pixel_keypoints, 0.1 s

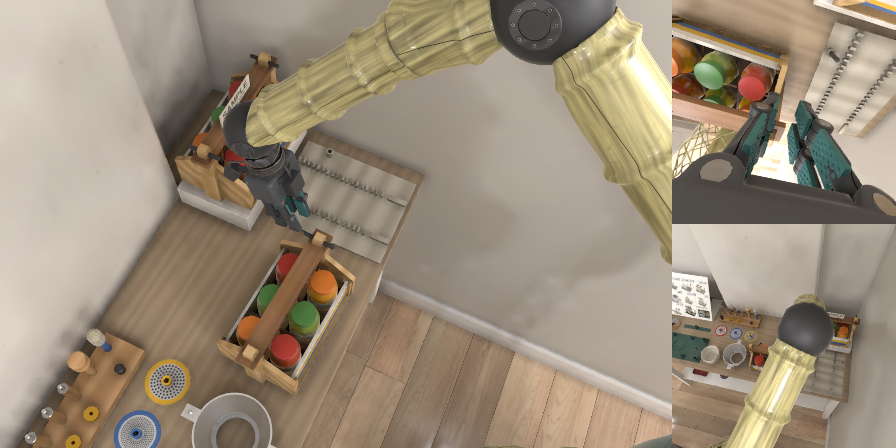R -80 -19 1141, 20 53 82, 46 -79 40, 22. Camera 2003, 4 -43 -90

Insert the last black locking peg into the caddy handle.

R445418506448486511458459511
